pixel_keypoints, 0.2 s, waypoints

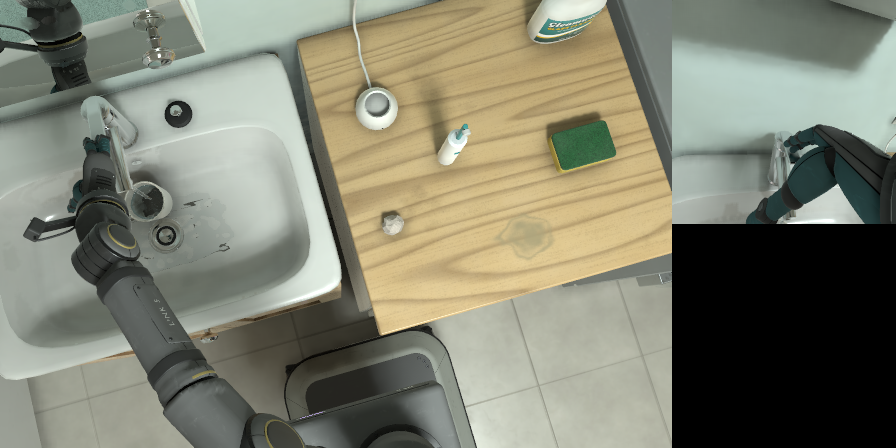R -367 -71 1034, -54 -2 84, 23 -96 13, 81, tips 13 -10 103, 18 89 104, 4 91 105. Camera 2039, -1 -14 -99

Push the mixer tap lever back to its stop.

R271424508239479507258381507t500499500i500500501m499499500
